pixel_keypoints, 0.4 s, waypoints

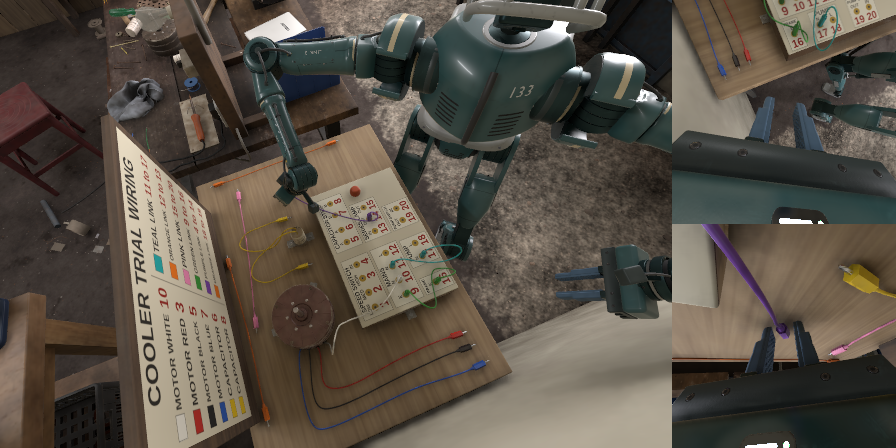R -158 -99 958, -36 9 93, -57 76 -30, 25. L 441 120 588, -44 25 86, 22 -90 38, 25. Base. Camera 1598, -8 -41 -91

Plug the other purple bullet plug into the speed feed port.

R458440500452448496447456504 L808582500 B500500500
